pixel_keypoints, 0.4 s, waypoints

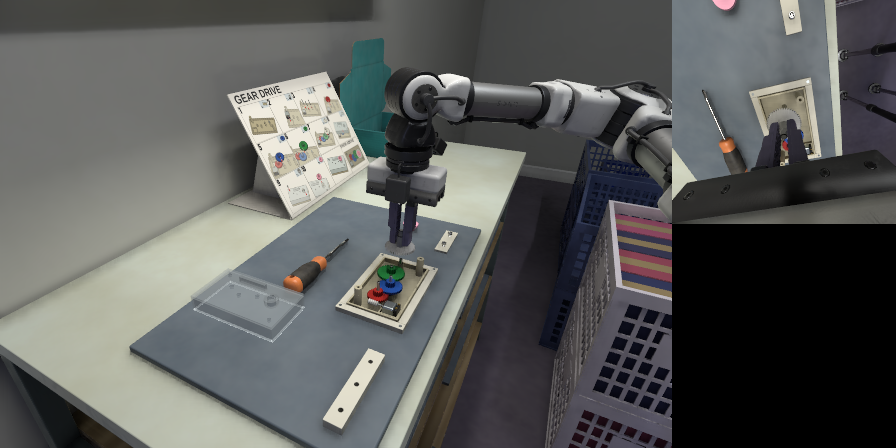R 106 20 654, 0 89 46, 88 22 -43, 10. Camera 418, 0 -88 -47

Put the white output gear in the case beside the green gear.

R571425517559524513570529520
